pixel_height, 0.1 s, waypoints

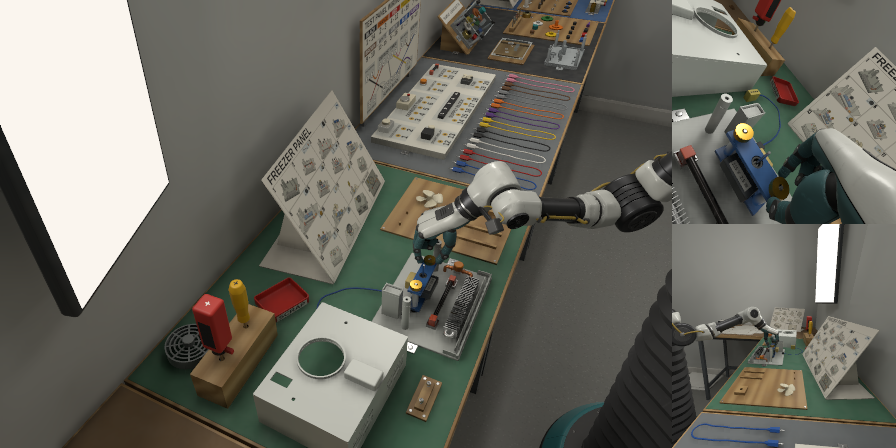R 179 845 879, -7 100 0, -100 -7 1, 13, tips 15 27 125, 15 67 126, 6 44 75, -10 40 66, -22 39 59. Base. Camera 927, -2 64 76, 100 3 0

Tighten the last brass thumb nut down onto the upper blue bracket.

R429257082500501501492t500504500i500493499m500500500r500500500l500500500 B500500500
